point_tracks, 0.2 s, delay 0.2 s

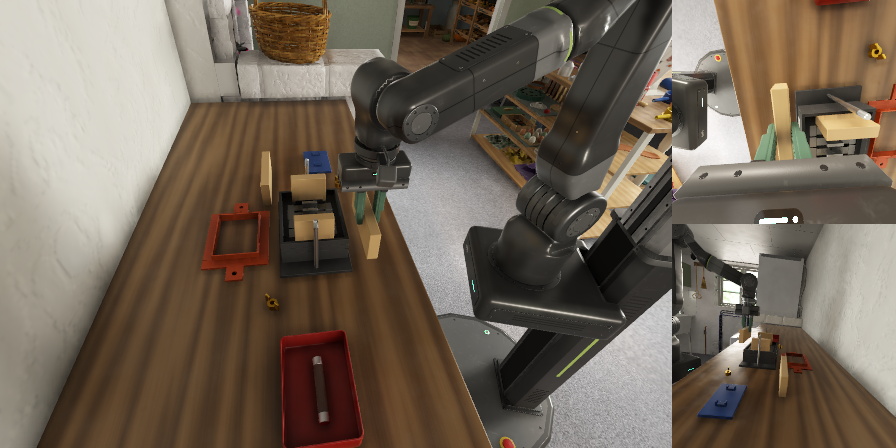R 57 -15 607, -4 74 67, -99 7 -13, 20. Base. Camera 502, 3 -75 -67
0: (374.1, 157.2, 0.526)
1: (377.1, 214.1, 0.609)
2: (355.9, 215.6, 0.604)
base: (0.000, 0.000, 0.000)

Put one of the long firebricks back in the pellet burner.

0: (344.7, 129.5, 0.551)
1: (346.3, 187.3, 0.635)
2: (335.8, 187.9, 0.632)
